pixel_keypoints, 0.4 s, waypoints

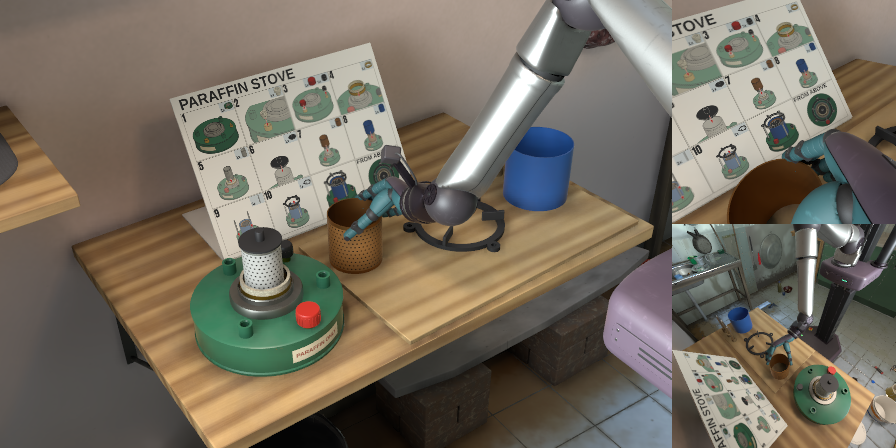R 36 -14 1399, -72 46 53, 23 -55 80, 91, tips 14 -7 125, 22 101 126, 4 98 126, -12 95 122, -27 96 106. Base. Camera 868, -4 -83 -56

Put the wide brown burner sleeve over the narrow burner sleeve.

R568407478508486481519441474t501519503i499492502m500494500r500499500 B500500500
